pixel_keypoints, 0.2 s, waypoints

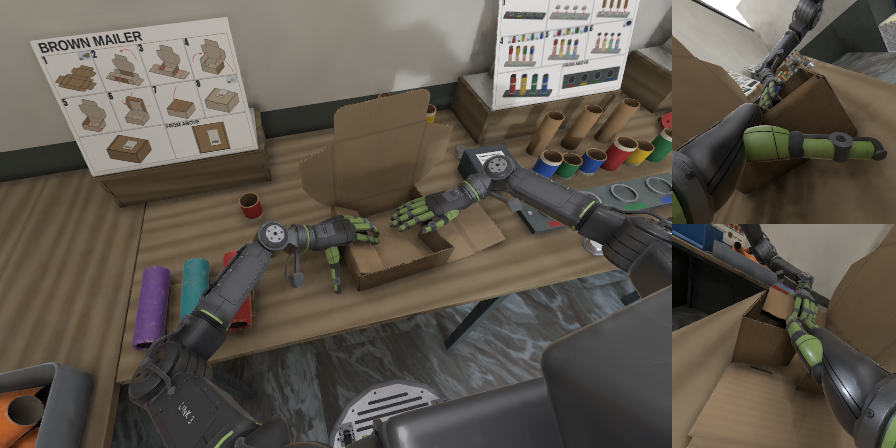R 231 31 798, -30 78 55, -92 -9 -38, 29, tips 51 105 74, 27 144 97, 4 153 102, -18 144 98, -40 123 85. L 51 63 776, 50 37 78, -81 52 27, 96, tips 107 15 71, 20 -98 127, 4 -105 126, -12 -107 122, -28 -106 101. Base. Camera 686, -3 -59 -81

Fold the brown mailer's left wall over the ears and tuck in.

R612463512596522505584520509t499500500i500499501m500500500r500500500l500499500 L497513507t500501500i502492498m500499500r500500500l500501500 B500500500
